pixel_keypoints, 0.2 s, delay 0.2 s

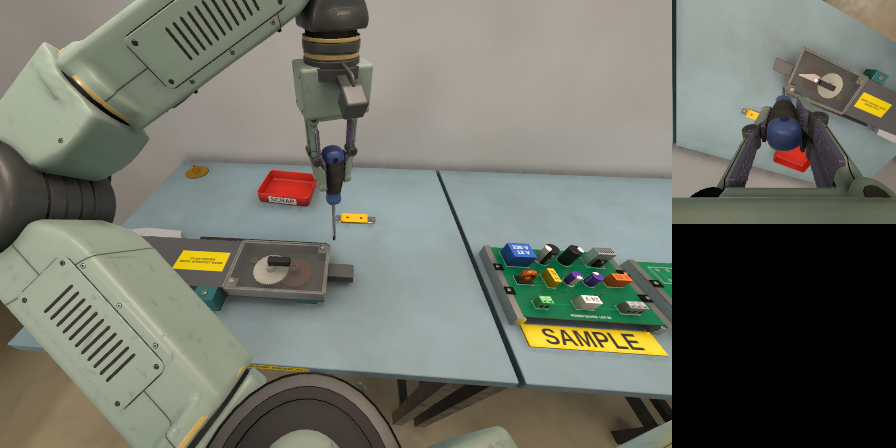R -5 -82 385, 0 71 71, -95 22 -22, 31. Base. Head -17 45. Camera 457, 0 -71 -71

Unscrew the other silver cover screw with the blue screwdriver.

R498295498504423476492419521 B500500500
